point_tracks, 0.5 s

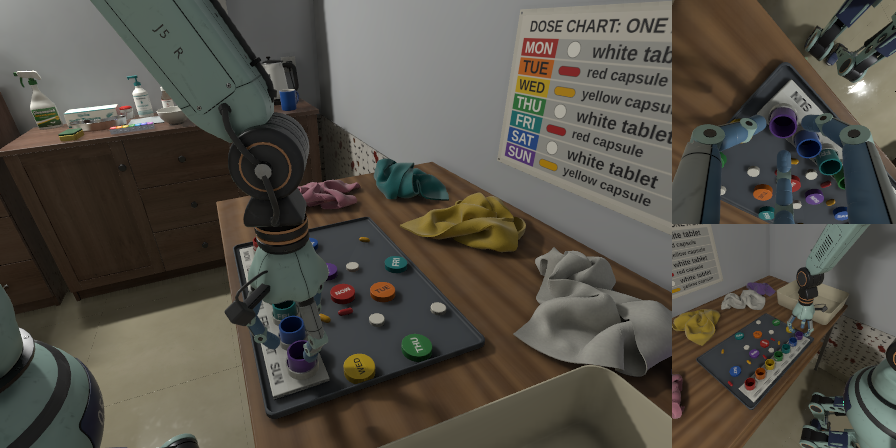R -52 150 500, 6 88 48, -56 -37 74, 47, tips 0 -32 146, 27 15 146, -28 16 146. Camera 1220, -6 -88 -48
0: (285.8, 261.1, 0.443)
1: (309.3, 351.2, 0.475)
2: (284.7, 321.3, 0.525)
3: (0.000, -0.032, 0.146)
4: (0.027, 0.015, 0.146)
5: (-0.028, 0.016, 0.146)

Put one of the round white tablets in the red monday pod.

0: (284.9, 254.4, 0.438)
1: (309.0, 346.2, 0.470)
2: (283.8, 316.0, 0.521)
3: (0.000, -0.031, 0.146)
4: (0.028, 0.016, 0.146)
